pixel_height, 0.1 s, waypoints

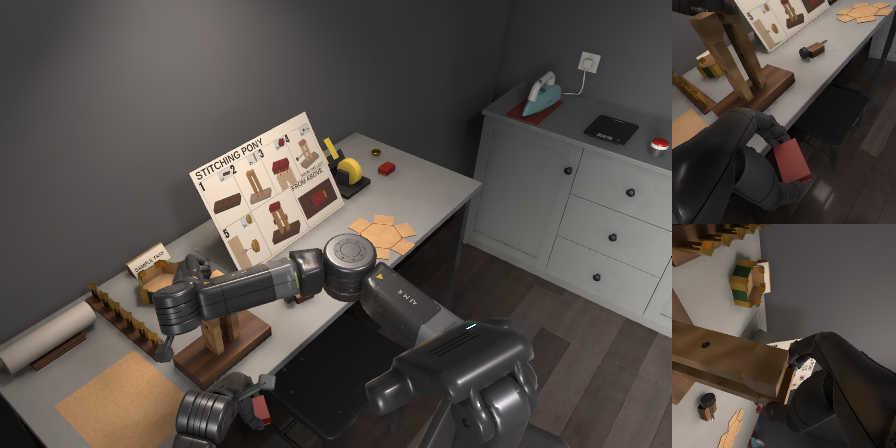R -238 800 829, 54 55 63, -76 0 65, 40, tips 15 20 124, 23 74 125, 7 74 125, -10 43 56, -22 42 51. L -149 934 623, 35 93 12, 34 0 -94, 47, tips 15 -16 125, 24 -78 125, 6 -78 125, -10 -43 56, -22 -42 51. Base. Camera 1000, 0 61 79, 100 0 0

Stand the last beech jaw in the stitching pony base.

R217284192499499500486t504539486i498478494m499481493r500500500l501500501 L254409065500500500484t500482497i500507499m501509498r500500500l501501501 B500500500
